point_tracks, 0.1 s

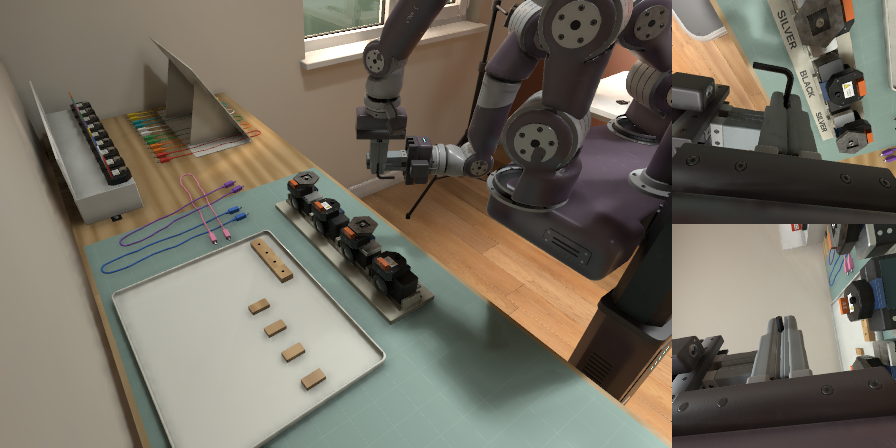R 78 -136 920, -100 1 0, 1 78 62, 4. L 86 -121 890, -1 79 62, -100 0 -1, 5. Base. Camera 657, 0 -79 -62
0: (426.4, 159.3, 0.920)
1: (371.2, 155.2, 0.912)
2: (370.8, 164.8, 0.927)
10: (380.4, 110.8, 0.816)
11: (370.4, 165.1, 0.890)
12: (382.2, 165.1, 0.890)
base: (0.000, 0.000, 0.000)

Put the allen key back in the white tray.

0: (426.6, 159.1, 0.920)
1: (371.7, 150.5, 0.906)
2: (370.8, 169.1, 0.934)
10: (380.5, 110.7, 0.815)
11: (371.4, 165.1, 0.890)
12: (381.0, 165.1, 0.890)
